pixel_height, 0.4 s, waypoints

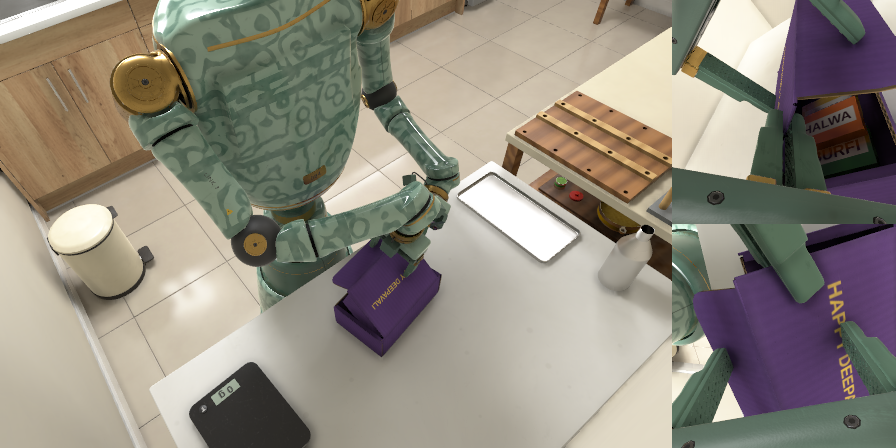R 59 856 603, -17 97 17, 71 24 -67, 88. L 106 867 628, -43 26 -87, -47 75 46, 5. Base. Camera 1001, -6 77 63, 100 7 0

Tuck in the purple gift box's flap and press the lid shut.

R390254147502500502499 L409248130500500501539 B500500500
